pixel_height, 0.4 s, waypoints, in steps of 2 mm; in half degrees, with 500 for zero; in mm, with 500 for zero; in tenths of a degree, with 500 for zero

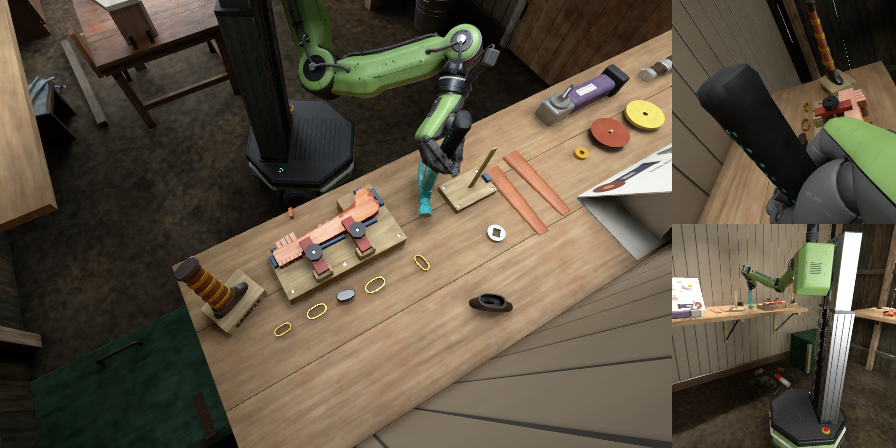R 222 587 397, 42 58 -70, -90 18 -40, 0, tips 15 43 122, 21 50 125, 7 45 124, -13 52 121. Base. Camera 1623, -1 90 43, 100 1 0

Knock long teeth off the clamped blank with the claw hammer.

R450168524496500502500t502527485i498479489m498492495r500499500
